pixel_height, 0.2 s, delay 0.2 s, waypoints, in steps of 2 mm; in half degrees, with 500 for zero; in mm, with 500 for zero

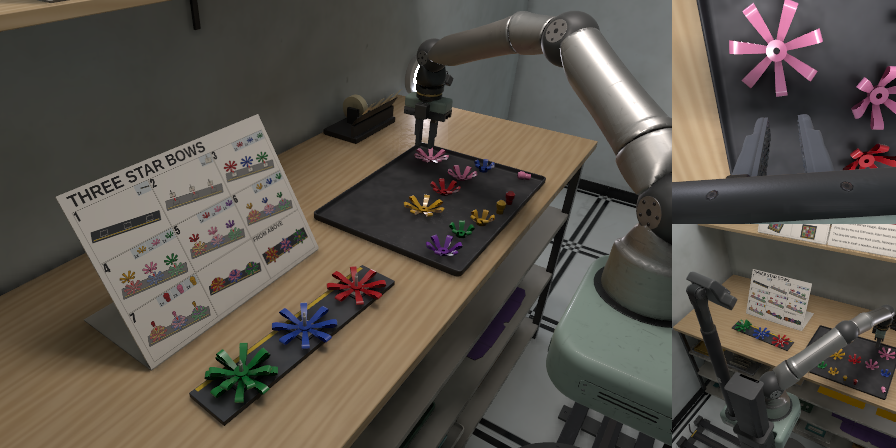R 233 575 1309, 0 100 -1, 83 0 -55, 25. Camera 1455, 0 53 84, 100 0 0

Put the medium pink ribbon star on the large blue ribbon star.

R425148427500497500500
